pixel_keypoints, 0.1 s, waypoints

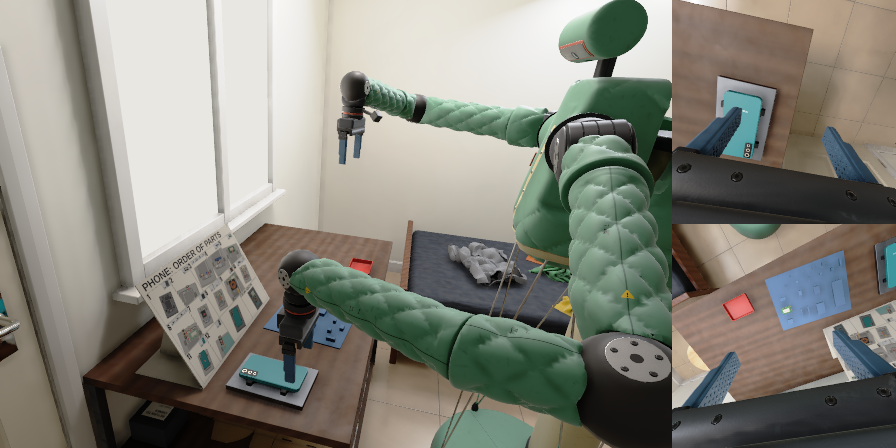R 44 -211 1158, -6 93 36, -41 31 -86, 110. L -77 287 781, -5 93 36, -27 33 -90, 96. Camera 720, 6 -93 -36

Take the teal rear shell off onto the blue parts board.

R516340500520395500505404499 L463622513453721513471668512
